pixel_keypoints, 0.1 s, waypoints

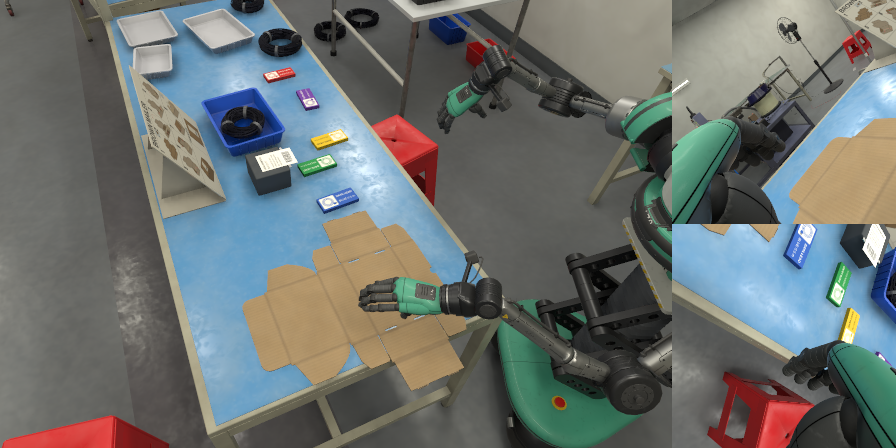R 365 -290 1316, 34 28 90, -91 32 25, 94, tips 15 -8 124, 21 101 125, 4 101 125, -12 102 122, -28 101 104. L 107 173 1001, -51 47 72, 84 46 29, 93, tips 15 7 124, 21 -101 125, 4 -101 125, -12 -102 122, -28 -101 104. Base. Camera 1794, 1 -65 -76

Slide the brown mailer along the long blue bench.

R621313504647333503605358504t499500500i500501500m500500500r500500500l500500500 L583583503568629502528599504t501500500i500499500m500500500r500500500l500500500 B521420577
